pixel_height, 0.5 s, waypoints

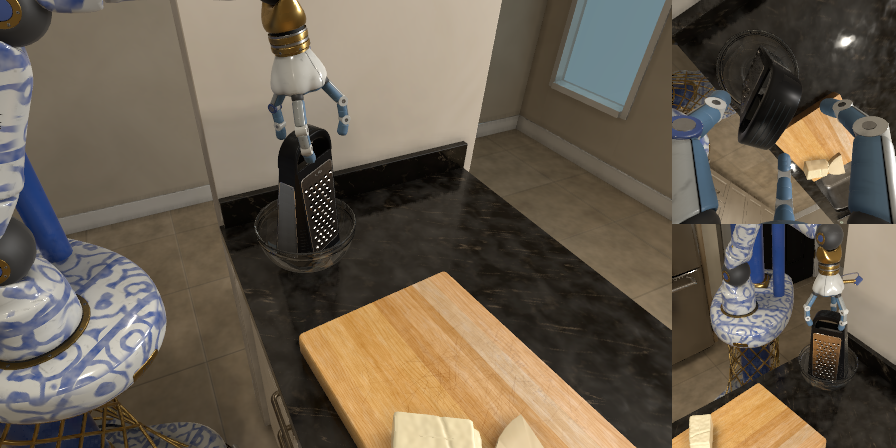R -44 360 706, 17 99 0, 81 -14 -57, 104, tips 0 -73 146, 46 27 148, -46 27 149. Camera 650, -1 61 79, 100 1 0

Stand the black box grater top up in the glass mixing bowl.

R302103353500500500521t500502500i515508498m485508498
